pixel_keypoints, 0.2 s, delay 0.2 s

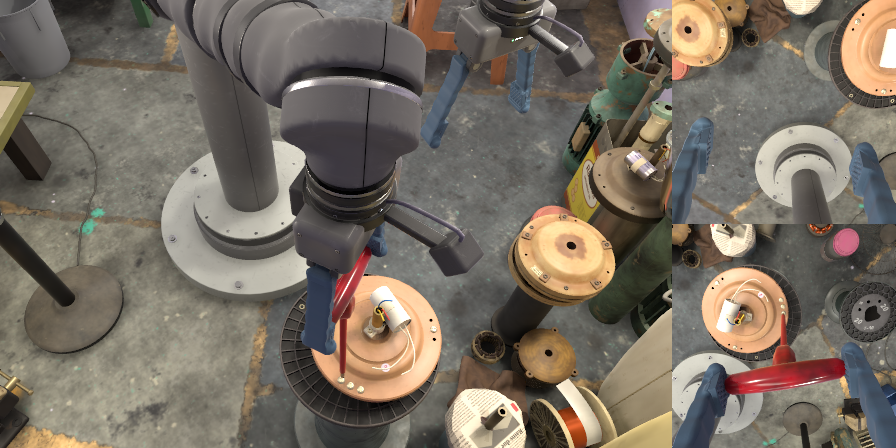R 10 63 528, 0 57 82, -45 74 -50, 103. L 183 -139 702, 0 55 83, -90 37 -24, 124. Camera 1316, 0 -55 -83

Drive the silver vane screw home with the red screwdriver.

R510488501481528496538662507
